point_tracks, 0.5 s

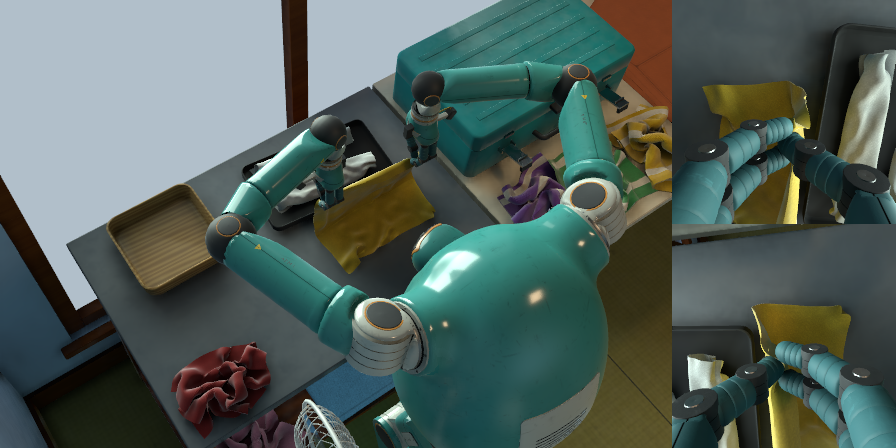R 186 -155 1910, -2 53 85, 52 73 -44, 0, tips 0 -9 146, 12 2 147, -12 3 147. L -22 -54 1831, -3 53 85, -52 -74 44, 0, tips 0 4 146, 12 -2 147, -12 -2 147. Base. Camera 2466, 2 -52 -85
0: (421.8, 122.5, 1.808)
1: (413.6, 152.3, 1.915)
2: (418.5, 158.4, 1.906)
3: (0.000, -0.009, 0.146)
4: (0.012, 0.002, 0.147)
5: (-0.012, 0.003, 0.147)
10: (326.3, 166.4, 1.729)
11: (322.8, 195.0, 1.835)
12: (327.5, 201.5, 1.826)
13: (0.000, 0.004, 0.146)
14: (0.012, -0.002, 0.147)
15: (-0.012, -0.002, 0.147)
base: (0.000, 0.000, 0.000)

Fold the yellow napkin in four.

0: (415.8, 125.3, 1.840)
1: (407.9, 154.3, 1.947)
2: (412.6, 160.3, 1.938)
3: (0.000, 0.019, 0.129)
4: (0.012, -0.018, 0.135)
5: (-0.012, -0.018, 0.135)
10: (321.5, 168.6, 1.762)
11: (318.4, 196.4, 1.869)
12: (322.9, 202.8, 1.860)
13: (0.000, -0.022, 0.129)
14: (0.012, 0.018, 0.135)
15: (-0.012, 0.019, 0.135)
